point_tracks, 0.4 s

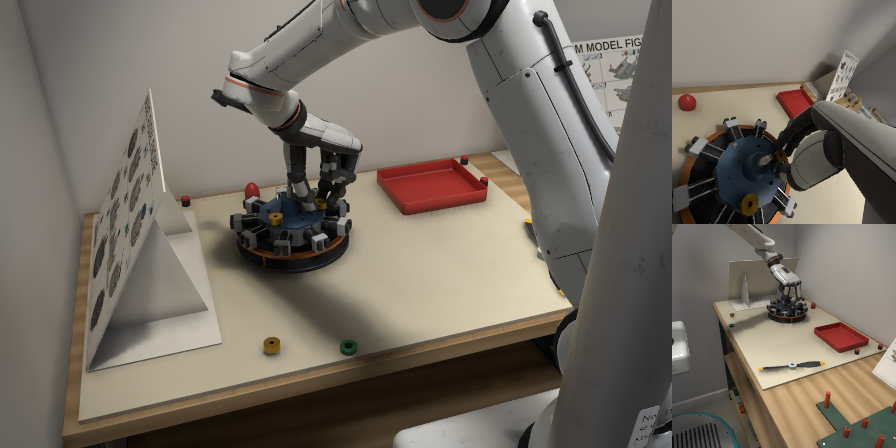R -32 -45 1096, 3 85 52, 68 -40 62, 19, tips 18 47 176, 34 88 178, 9 88 178, -15 61 79, -31 60 72. Base. Camera 628, -2 -86 -52
0: (314.5, 136.4, 1.034)
1: (309.7, 202.3, 1.084)
2: (324.8, 194.2, 1.108)
3: (0.018, 0.047, 0.176)
4: (0.034, 0.088, 0.178)
5: (0.009, 0.088, 0.178)
6: (-0.015, 0.061, 0.079)
7: (-0.031, 0.060, 0.072)
base: (0.000, 0.000, 0.000)

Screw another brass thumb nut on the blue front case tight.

0: (314.8, 136.5, 1.034)
1: (307.4, 203.7, 1.080)
2: (327.1, 193.2, 1.112)
3: (0.020, 0.040, 0.176)
4: (0.034, 0.093, 0.178)
5: (0.009, 0.093, 0.178)
6: (-0.015, 0.058, 0.088)
7: (-0.030, 0.055, 0.081)
